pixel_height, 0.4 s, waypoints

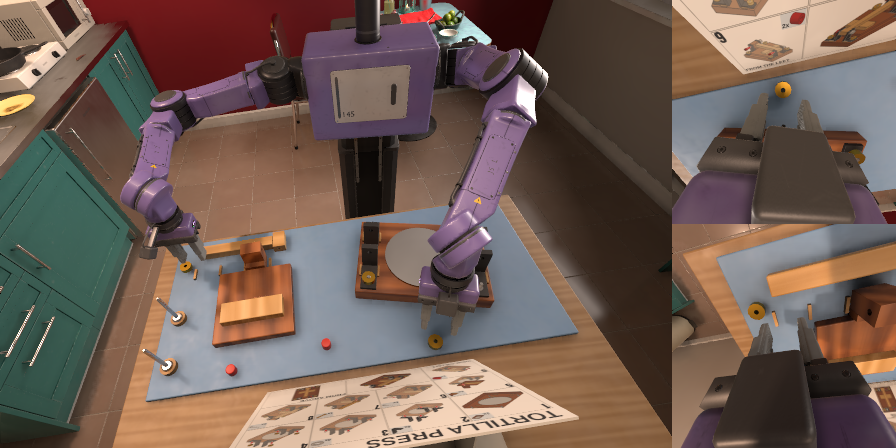R -411 626 466, 0 100 0, 100 0 10, 38. L 146 622 267, -4 97 -22, -97 2 26, 44. Base. Camera 709, -7 76 65, 100 9 0

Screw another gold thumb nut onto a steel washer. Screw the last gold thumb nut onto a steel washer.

R178257063500450500500 L437331061499482502500
